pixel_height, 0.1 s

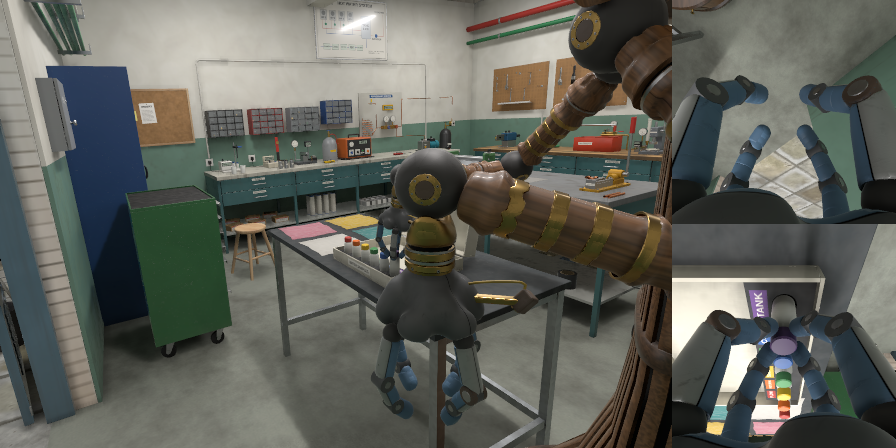R 184 472 1343, -8 99 15, -96 -12 27, 25, tips 0 -23 179, 22 0 179, 0 22 179, -23 0 178. L 104 361 457, 0 100 0, 48 0 -88, 56, tips 0 37 179, 38 0 179, 0 -38 179, -38 0 179. Base. Camera 590, -1 26 97, 100 5 0

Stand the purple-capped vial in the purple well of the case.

R394253113500500500485t500513493i483499491m501483491r516499492 L428393229500500500501t500501500i501500500m500501500r499500500 B500500500
